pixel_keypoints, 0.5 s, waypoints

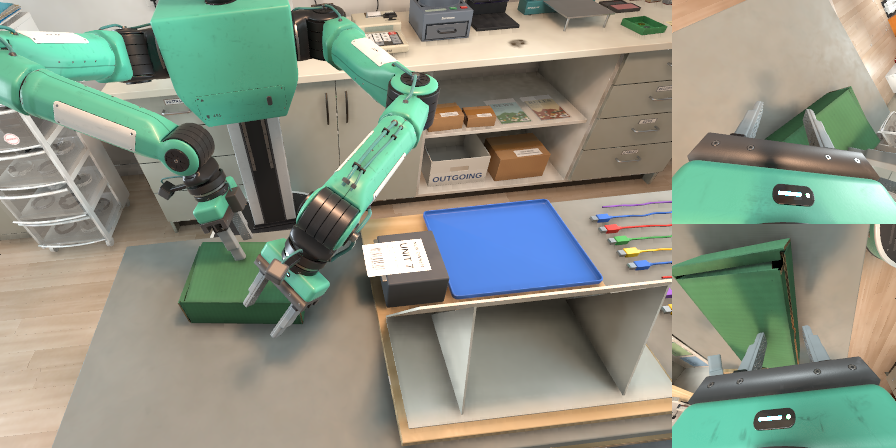R -184 38 775, 31 78 54, 4 -57 82, 53. L -118 150 657, -51 76 40, -70 -64 32, 60. Base. Camera 659, -5 -70 -71

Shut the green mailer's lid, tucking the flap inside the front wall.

R377467487404554513411510506 L513470520461540503496578513 B500500500
